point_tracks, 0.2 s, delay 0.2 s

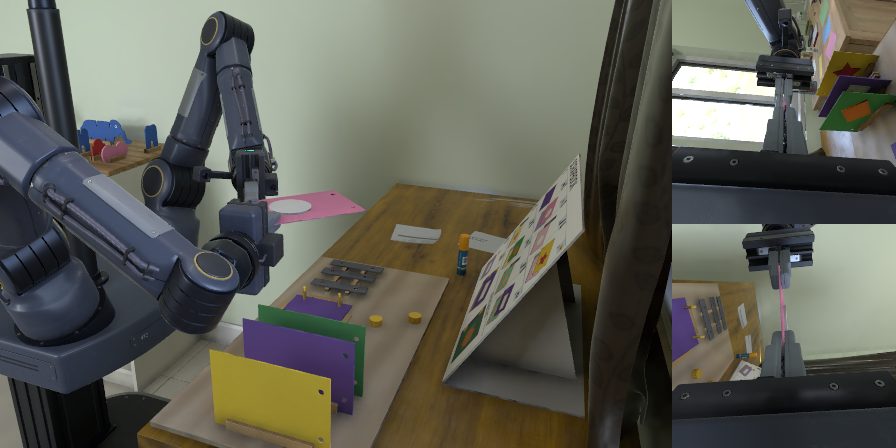R -91 -4 804, 24 -34 91, 1 -94 -35, 1. L -130 -34 883, 15 35 -93, -2 94 35, 1. Base. Camera 510, 1 -94 -35
0: (236.8, 253.3, 0.695)
1: (270.5, 227.5, 0.808)
2: (270.1, 213.5, 0.801)
10: (250.0, 179.8, 0.994)
11: (251.0, 207.7, 0.886)
12: (250.5, 194.8, 0.879)
base: (0.000, 0.000, 0.000)

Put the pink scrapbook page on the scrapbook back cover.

0: (236.8, 253.8, 0.696)
1: (270.6, 236.2, 0.813)
2: (269.8, 205.6, 0.797)
10: (250.0, 179.8, 0.994)
11: (251.0, 207.4, 0.886)
12: (250.6, 194.9, 0.879)
